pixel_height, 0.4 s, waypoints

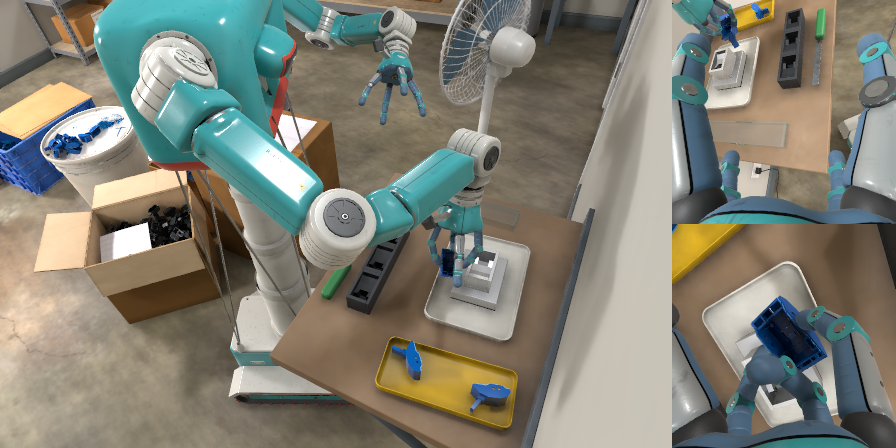R 150 695 547, -14 94 -31, 12 32 94, 72, tips 0 -102 102, 22 0 126, 0 -17 79, -22 0 126. L 71 588 918, -13 48 -86, -95 -32 -4, 126, tips 0 73 123, 73 0 123, 0 -73 123, -73 0 123. Base. Camera 813, -7 72 69, 99 10 0

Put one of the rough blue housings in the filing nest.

R487229135483526496501t500501500i488500496m500500501r512500496 L392106225500500500500 B500500500
